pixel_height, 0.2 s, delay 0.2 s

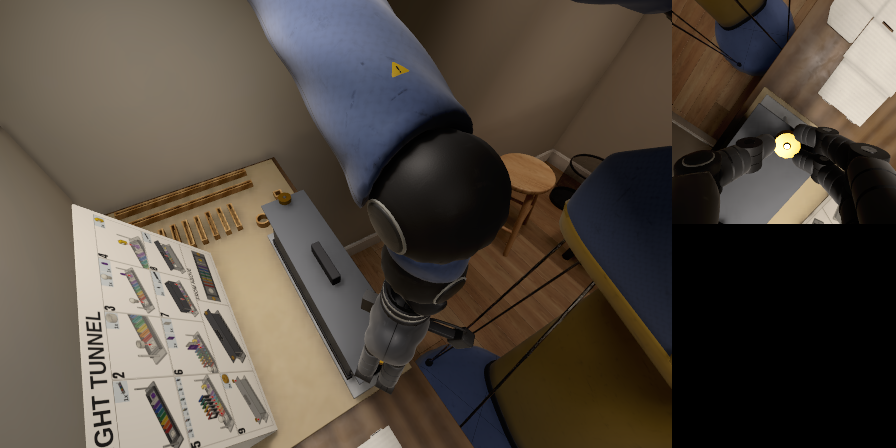R 82 509 152, 0 100 -1, -45 -1 -89, 18, tips 0 -21 176, 15 20 177, -15 20 178. Base. Camera 663, 1 78 62, 100 -1 0

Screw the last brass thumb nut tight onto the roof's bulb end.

R385349154500501500507t500496500i500504500m500503500 B500500500
